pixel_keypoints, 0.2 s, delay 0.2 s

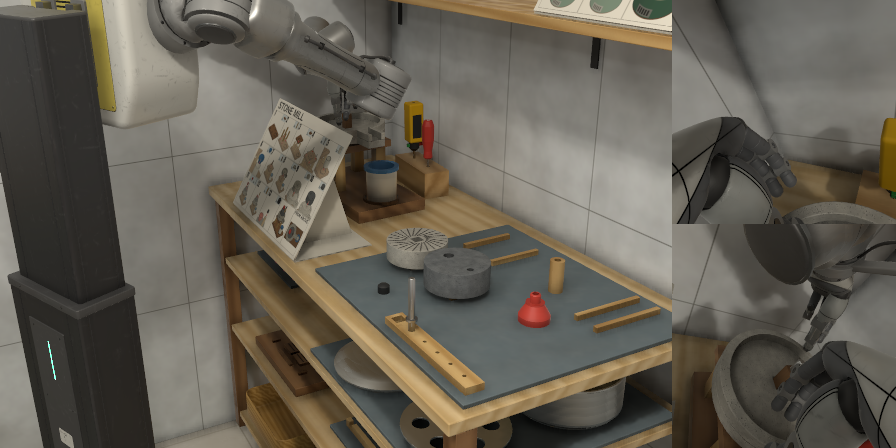R 11 -271 1981, 3 92 38, 22 -38 90, 29, tips 15 28 134, 26 73 136, 7 73 135, -11 44 71. L 61 -336 2147, 30 92 26, -38 36 -85, 29, tips 15 -28 134, 26 -73 135, 7 -73 135, -11 -44 71. Base. Camera 1520, -3 -93 -37

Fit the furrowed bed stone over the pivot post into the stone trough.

R501267500501341502504335498t500500499i500500500m500500500r500500499 L508251499517318497524311500t500500499i500500500m500500500r500500500 B500500500
